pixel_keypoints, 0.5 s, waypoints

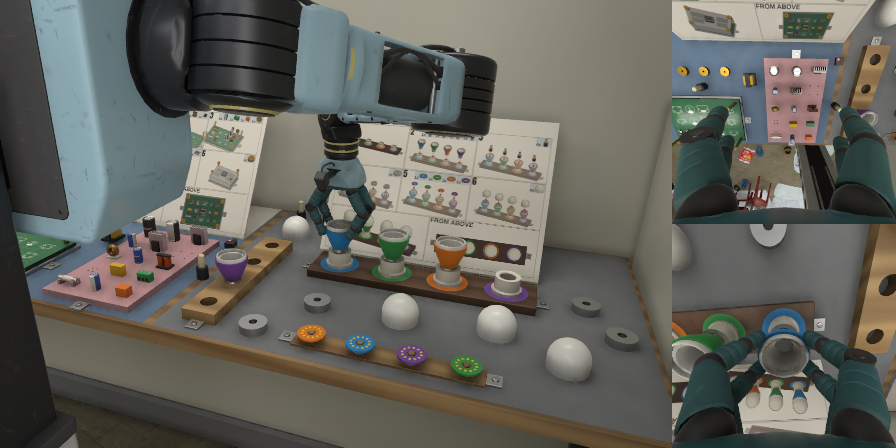R 8 6 996, -1 93 37, -92 -16 37, 37, tips 19 -26 130, 19 27 131, -19 26 131, -19 -27 131. L -376 -174 1009, -1 93 38, 94 13 -30, 112, tips 19 66 131, 19 -66 131, -19 -66 131, -19 66 131. Base. Camera 469, 1 -93 -38

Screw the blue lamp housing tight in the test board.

R504407500518510490489496509t500495500i500505500m500504500r500495500 L288258500 B500500500
